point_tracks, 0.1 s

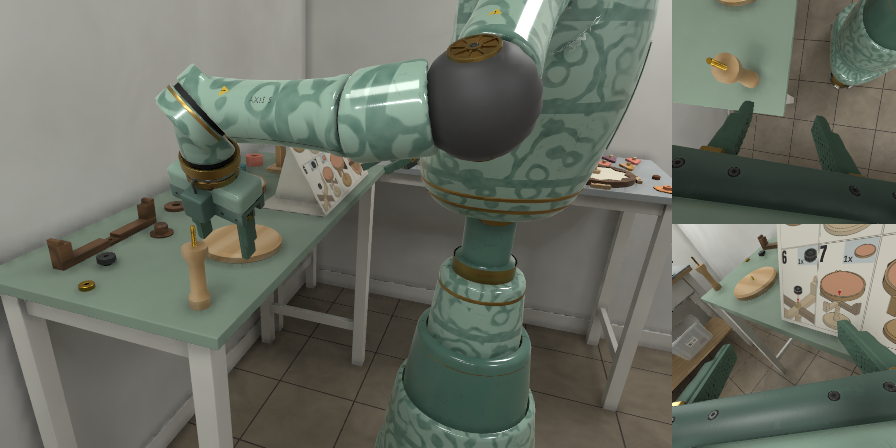R 109 -150 1232, -82 48 -31, -43 -18 88, 110. L -153 20 648, -4 68 73, 88 37 -30, 64. Base. Camera 434, 2 -92 -38
0: (411.1, 146.9, 1.268)
1: (389.2, 168.0, 1.174)
2: (364.1, 164.7, 1.289)
10: (212.3, 171.6, 0.560)
11: (249.9, 249.0, 0.635)
12: (201.2, 226.1, 0.660)
base: (0.000, 0.000, 0.000)

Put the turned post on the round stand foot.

10: (201.8, 159.6, 0.583)
11: (238.1, 241.9, 0.646)
12: (196.6, 218.3, 0.681)
